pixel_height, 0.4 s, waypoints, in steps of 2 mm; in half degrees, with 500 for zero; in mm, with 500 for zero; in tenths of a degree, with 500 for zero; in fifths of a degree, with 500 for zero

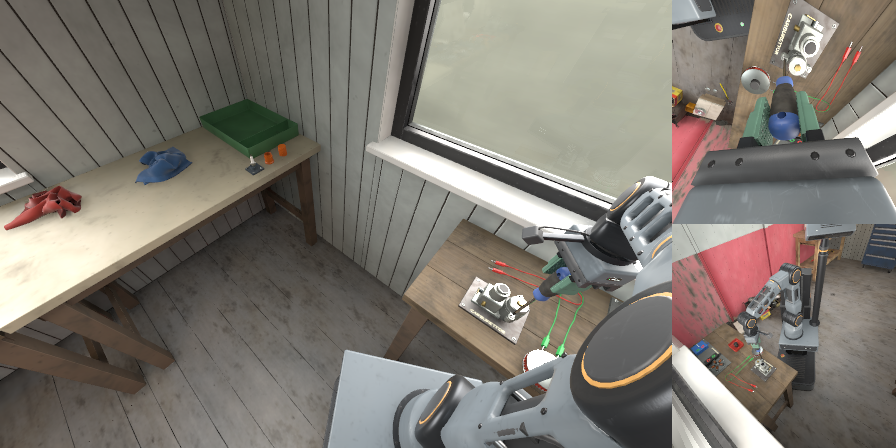R 428 428 234, 0 100 0, 14 0 99, 31. Base. Head 12 49. Camera 1476, 0 75 66, 100 0 0

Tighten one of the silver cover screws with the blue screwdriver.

R562280523499389500491 B500500500
